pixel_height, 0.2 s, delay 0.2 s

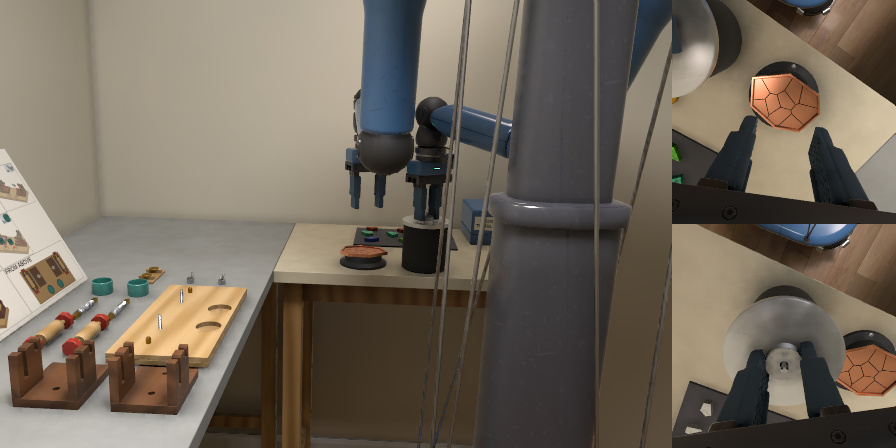R 214 282 1352, 0 100 0, -85 0 -52, 31. L 78 262 1366, 0 100 0, -94 0 -33, 48. Base. Camera 409, 1 22 97, 100 -3 0

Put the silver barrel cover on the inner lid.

R426214125500500500511 L366201147 B500500500
